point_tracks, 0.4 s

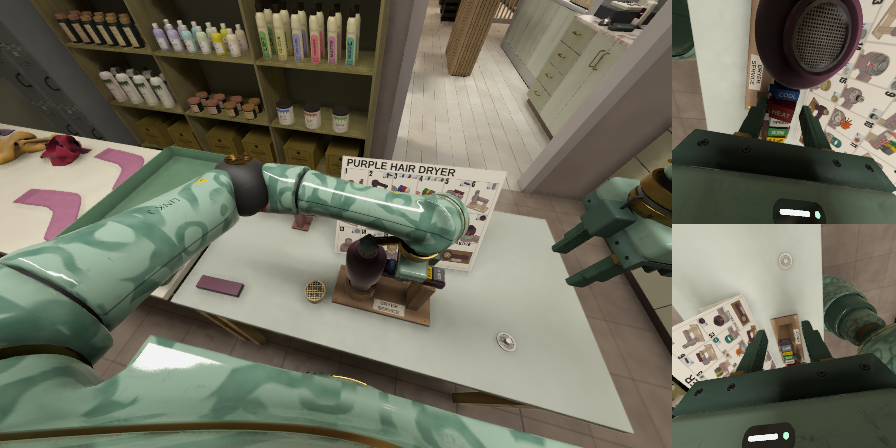R 360 59 343, -1 62 78, -23 76 -61, 48. L 147 92 500, 5 45 89, 24 -87 43, 46. Base. Head 12 52. Camera 642, 0 -61 -79
0: (661.3, 208.8, 0.249)
1: (562.0, 243.4, 0.363)
2: (580.6, 282.1, 0.322)
10: (415.1, 244.5, 0.393)
11: (402.4, 250.6, 0.514)
12: (399.2, 278.6, 0.486)
base: (0.000, 0.000, 0.000)
head: (0.210, 0.908)

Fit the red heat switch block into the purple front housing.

0: (661.0, 208.9, 0.249)
1: (561.9, 243.4, 0.364)
2: (580.4, 282.1, 0.322)
10: (413.3, 263.3, 0.377)
11: (403.0, 251.0, 0.499)
12: (398.5, 280.7, 0.487)
head: (0.208, 0.907)
